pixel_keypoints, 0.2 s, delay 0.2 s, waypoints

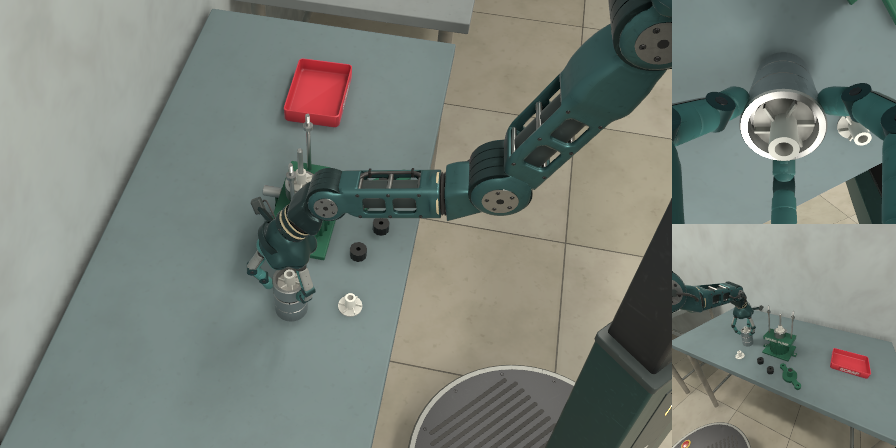R -81 100 1531, 0 61 79, 100 -7 5, 54, tips 0 -36 152, 30 18 152, -30 17 152. Base. Camera 1363, 0 -61 -79

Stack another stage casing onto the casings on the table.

R450522500428586500478581501t500492500i508505500m492505500 B500500500
